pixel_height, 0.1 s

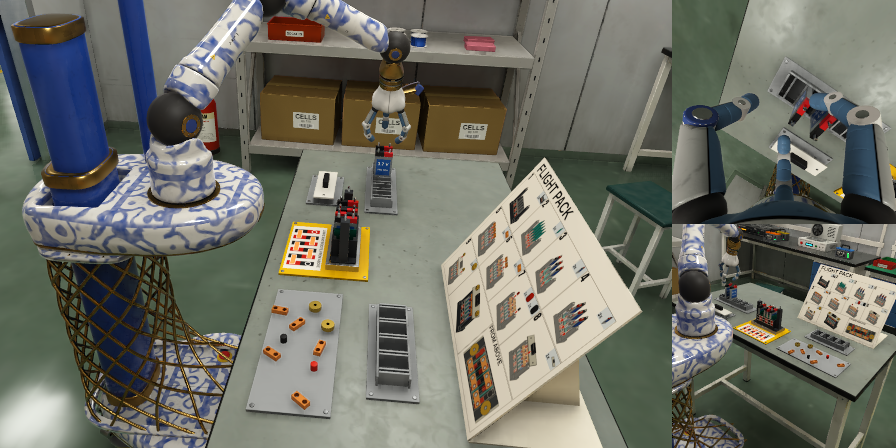R 155 527 1326, 1 97 25, -8 25 -96, 65, tips 0 -40 146, 35 21 147, -35 20 146. Base. Camera 658, 2 53 85, 100 -4 0

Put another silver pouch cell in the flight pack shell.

R384133127501500499501t500500500i500500500m500500500 B500500500
